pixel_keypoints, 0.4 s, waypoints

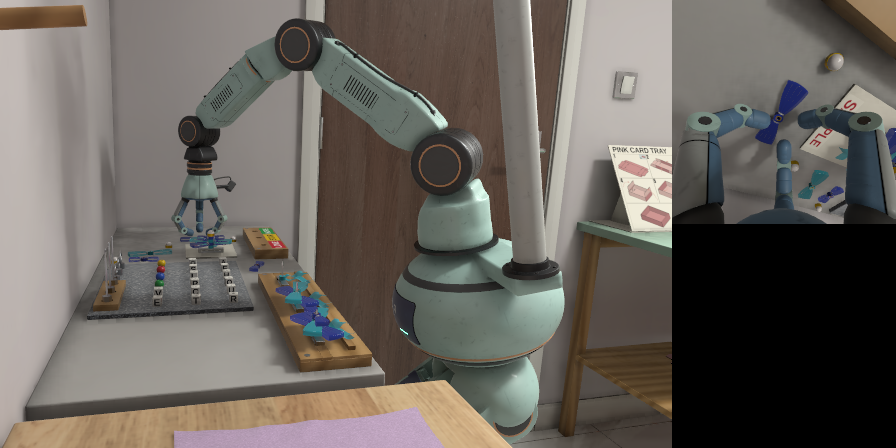R -337 25 1347, -5 98 20, 24 20 -95, 34, tips 0 -25 133, 22 13 133, -22 13 133. Base. Camera 314, 4 -98 -19

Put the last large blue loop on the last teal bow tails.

R364453503364521500364528505t500500500i500500500m500500500 B500500500
